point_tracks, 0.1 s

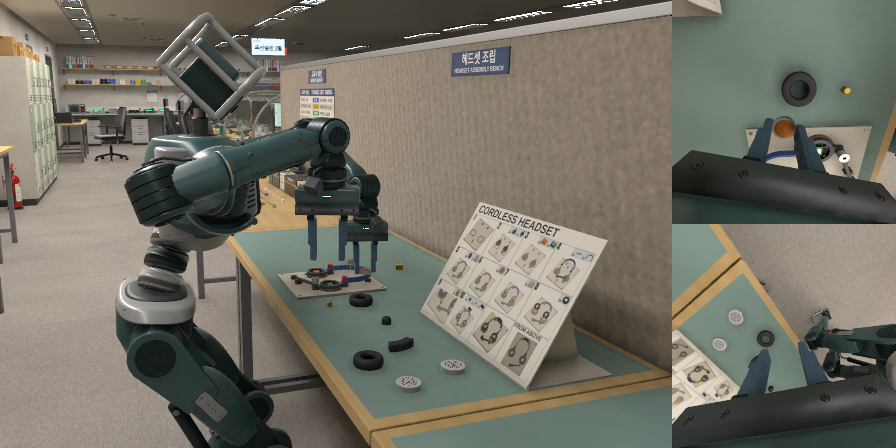R -15 52 1103, 0 98 21, -100 -1 4, 39. L 75 111 1584, 1 98 20, -100 2 -6, 30. Base. Camera 517, 0 -98 -21
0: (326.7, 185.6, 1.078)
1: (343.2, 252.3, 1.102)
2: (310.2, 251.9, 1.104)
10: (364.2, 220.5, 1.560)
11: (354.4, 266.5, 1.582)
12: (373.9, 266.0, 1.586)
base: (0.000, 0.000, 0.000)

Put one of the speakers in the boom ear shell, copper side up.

0: (326.6, 185.5, 1.078)
1: (343.2, 252.2, 1.102)
2: (310.1, 251.8, 1.104)
10: (345.2, 218.7, 1.590)
11: (337.4, 264.1, 1.611)
12: (352.5, 263.2, 1.619)
